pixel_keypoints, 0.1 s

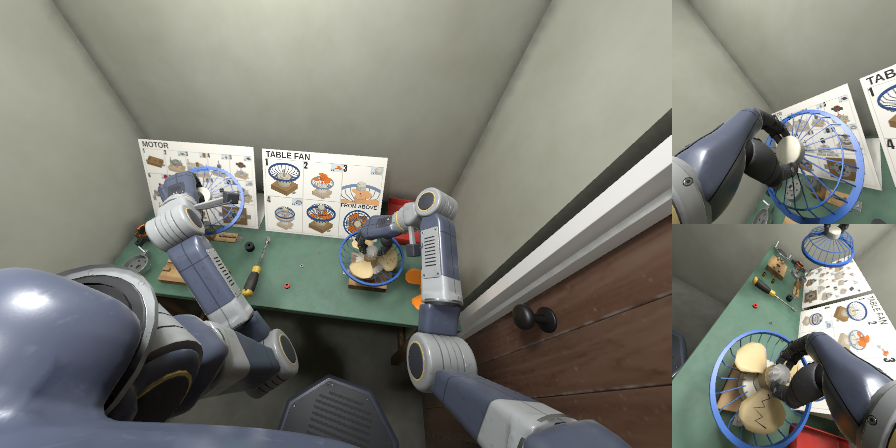R 105 76 698, 1 62 78, -95 -23 19, 25, tips 17 26 124, 24 66 125, 6 66 125, -10 43 56, -22 42 51. L -359 -74 635, -20 13 97, 42 90 -3, 38, tips 15 -20 124, 23 -74 125, 6 -72 125, -10 -43 56, -22 -42 51. Base. Camera 739, 0 -63 -78

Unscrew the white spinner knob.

R540498501540536508529539492t500524492i498487496m500489495r500500500l500500500 L345436501367467501360446500t505457483i498523494m500521492r500500500l501500500 B500500500
